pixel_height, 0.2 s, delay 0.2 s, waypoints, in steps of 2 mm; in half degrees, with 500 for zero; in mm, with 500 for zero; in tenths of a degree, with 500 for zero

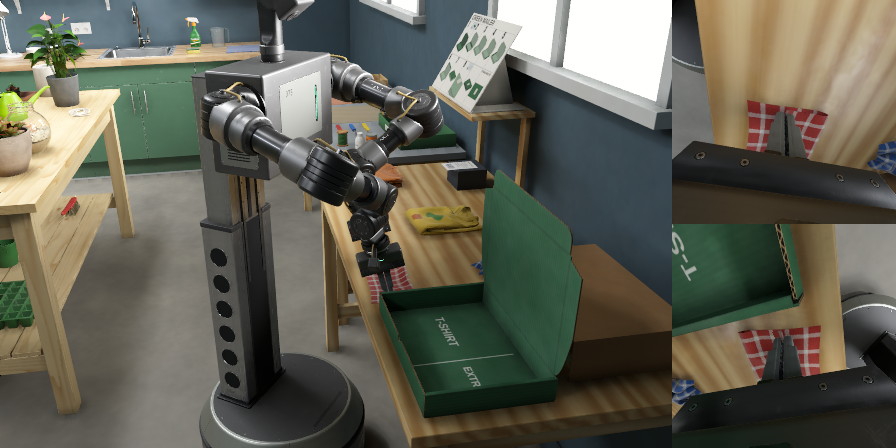R 114 815 1394, 23 97 2, -97 23 -9, 2. L 97 816 1600, 24 97 2, 96 -25 9, 2. Base. Camera 1658, -1 41 91, 100 2 0

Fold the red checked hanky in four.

R387291422500500500510 L376254421500500500510 B499500500
